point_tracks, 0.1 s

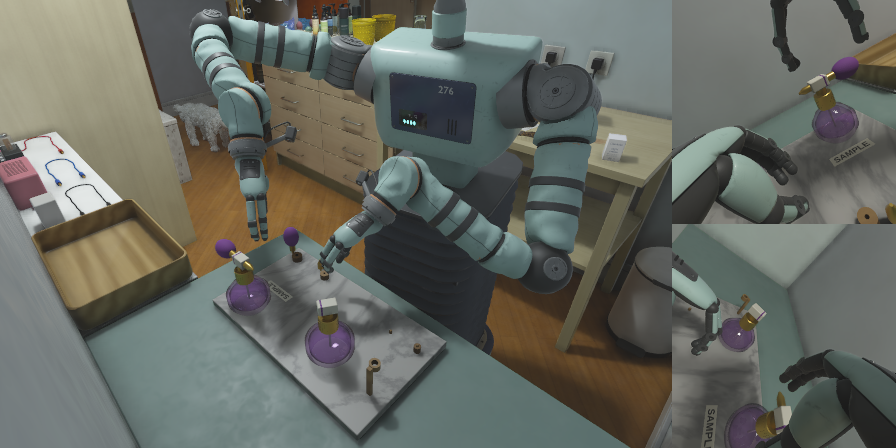R -134 -5 741, 4 82 57, 7 57 -82, 71, tips 13 -2 105, 20 81 105, 5 81 105. L -3 71 770, -31 73 60, 62 -32 71, 21, tips 12 -23 104, 20 -56 105, 5 -56 105. Base. Camera 591, -4 -82 -57
0: (250.7, 160.1, 0.673)
1: (263.0, 207.0, 0.779)
2: (259.0, 235.1, 0.704)
3: (0.013, -0.002, 0.105)
4: (0.020, 0.081, 0.105)
5: (0.005, 0.081, 0.105)
10: (355.3, 213.3, 0.698)
11: (340.0, 256.8, 0.785)
12: (326.4, 265.2, 0.756)
13: (0.012, -0.023, 0.104)
14: (0.020, -0.056, 0.105)
15: (0.005, -0.056, 0.105)
base: (0.000, 0.000, 0.000)

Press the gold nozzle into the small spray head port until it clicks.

0: (250.6, 160.2, 0.673)
1: (263.0, 207.0, 0.779)
2: (259.1, 235.2, 0.704)
3: (0.013, -0.003, 0.104)
10: (343.0, 207.3, 0.715)
11: (336.4, 252.5, 0.801)
12: (320.8, 259.8, 0.776)
13: (0.012, -0.022, 0.104)
